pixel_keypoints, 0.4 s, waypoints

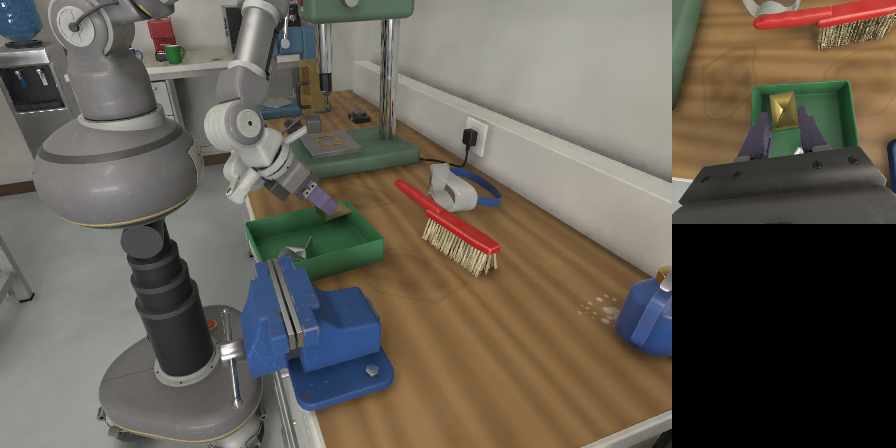R -24 -43 747, 58 47 67, 51 44 -74, 39. Camera 444, -3 -85 -52

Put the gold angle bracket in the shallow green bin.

R447447534481488525494504536
